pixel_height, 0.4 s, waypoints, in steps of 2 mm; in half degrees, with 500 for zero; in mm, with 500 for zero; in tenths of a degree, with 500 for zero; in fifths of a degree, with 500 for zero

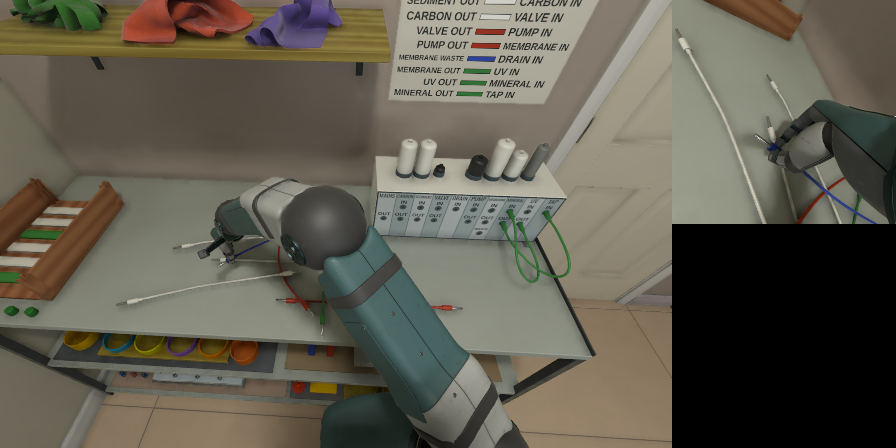R -295 686 495, 3 99 -12, -63 11 76, 1, tips 17 34 124, 18 56 125, 7 45 63. Base. Head 2 48. Camera 1559, 0 74 67, 100 0 0

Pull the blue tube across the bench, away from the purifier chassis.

R224290416504493509499t503518494i502482492m500500500 B500500500
